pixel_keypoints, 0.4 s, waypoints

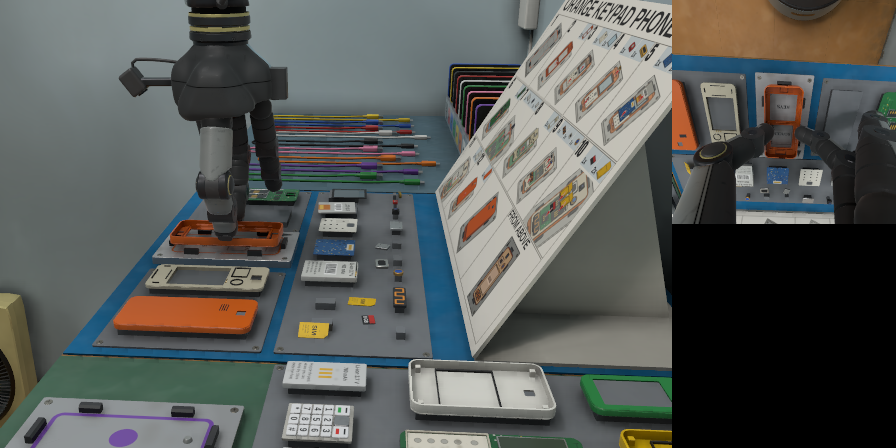R -113 -15 739, 0 94 35, 7 -35 93, 27, tips 0 -26 176, 30 108 170, 0 25 178, -30 108 170. Camera 293, 0 -94 -35

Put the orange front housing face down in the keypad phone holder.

R388316502392490511398475492t500504499i500506495m500494499r500506495
